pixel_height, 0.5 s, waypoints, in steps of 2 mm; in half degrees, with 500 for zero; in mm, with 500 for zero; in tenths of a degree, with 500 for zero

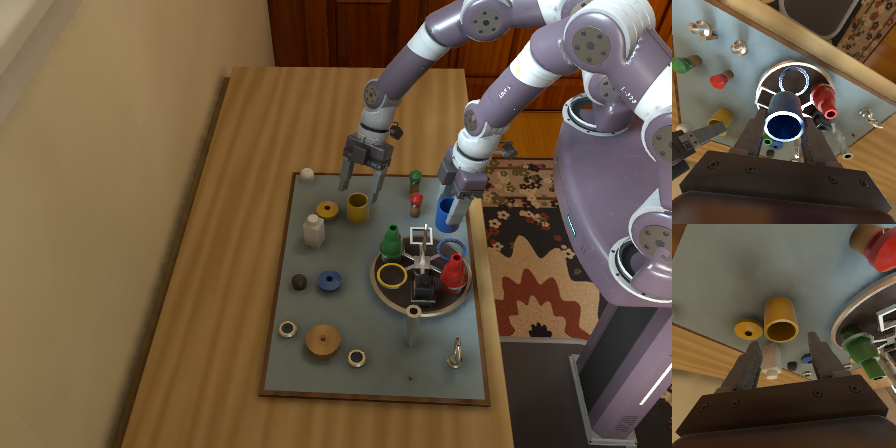R 21 977 955, -24 90 -37, 84 0 -55, 65. L 198 891 820, -18 98 -2, 20 1 -98, 49. Base. Camera 1873, -2 75 66, 100 3 0

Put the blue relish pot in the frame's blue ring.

R357190448 L454227465500500499486 B500500500
